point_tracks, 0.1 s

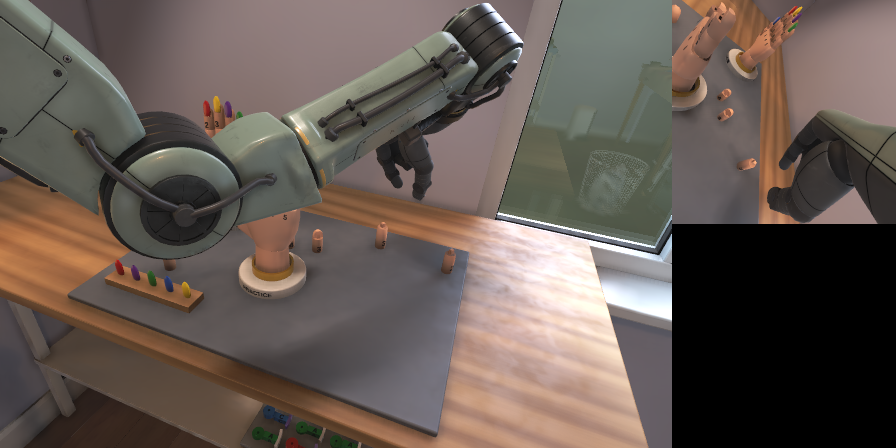R 117 -65 661, 22 72 65, -57 -45 69, 15, tips 19 32 148, 20 81 150, 8 53 89, -13 49 79. Base. Camera 1206, 6 -85 -52
0: (397.7, 117.9, 0.582)
1: (414.0, 187.6, 0.649)
2: (399.2, 179.4, 0.673)
3: (0.019, 0.032, 0.148)
4: (0.020, 0.081, 0.150)
5: (0.008, 0.053, 0.089)
6: (-0.013, 0.049, 0.079)
base: (0.000, 0.000, 0.000)

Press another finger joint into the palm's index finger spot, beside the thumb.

0: (420.5, 139.5, 0.593)
1: (435.0, 205.7, 0.659)
2: (419.8, 197.2, 0.684)
4: (0.020, 0.080, 0.149)
6: (-0.013, 0.048, 0.079)
